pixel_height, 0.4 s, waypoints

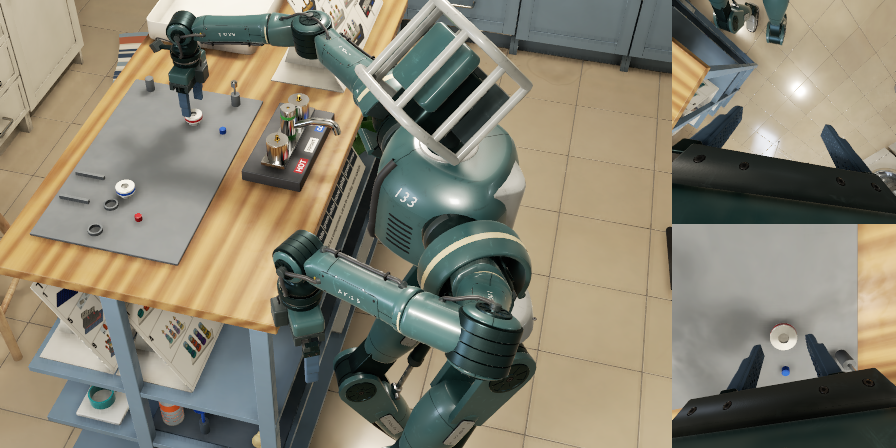R -339 1417 1806, 0 100 0, 30 0 96, 59. L -53 1228 944, 0 100 0, 25 0 -97, 110. Base. Camera 1485, 0 71 70, 100 0 0

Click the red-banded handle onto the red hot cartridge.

R192111039500500500500 L302344257 B500500500
